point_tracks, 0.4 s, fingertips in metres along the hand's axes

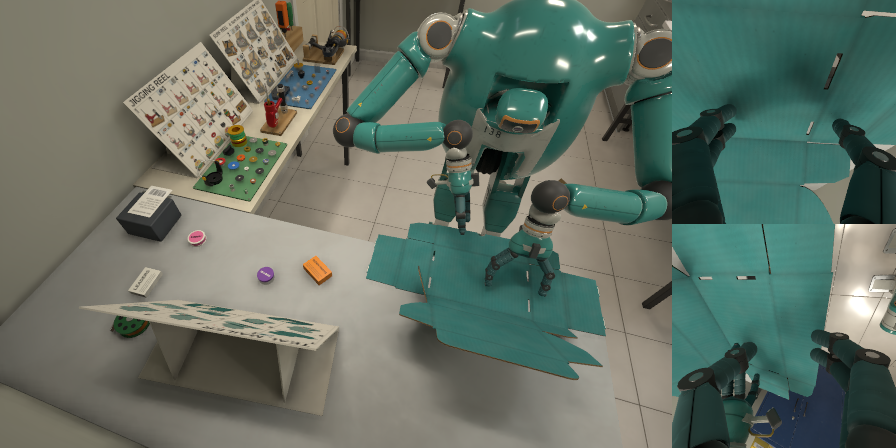R 341 -4 938, 19 91 36, 34 -40 85, 59, tips 0 -39 145, 12 38 146, -12 38 146. L 443 149 859, -9 89 46, 96 20 -21, 108, tips 0 64 146, 12 -60 147, -12 -63 147. Base. Camera 1580, -4 -64 -77
0: (458.9, 178.8, 0.895)
1: (461.2, 227.7, 0.904)
2: (462.0, 215.9, 0.972)
3 thumb: (0.000, -0.039, 0.145)
4 index: (0.012, 0.038, 0.146)
5 middle: (-0.012, 0.038, 0.146)
10: (530.9, 241.4, 0.804)
11: (542.5, 289.5, 0.846)
12: (487.0, 277.3, 0.872)
13 thumb: (0.000, 0.064, 0.146)
14 index: (0.012, -0.060, 0.147)
15 middle: (-0.012, -0.063, 0.147)
base: (0.000, 0.000, 0.000)

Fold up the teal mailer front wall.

0: (469.1, 196.0, 0.935)
1: (466.2, 242.7, 0.945)
2: (464.0, 231.1, 1.016)
10: (540.1, 254.9, 0.792)
11: (549.3, 296.3, 0.853)
12: (493.6, 283.6, 0.880)
13 thumb: (0.000, 0.063, 0.146)
14 index: (0.012, -0.062, 0.147)
15 middle: (-0.012, -0.062, 0.147)
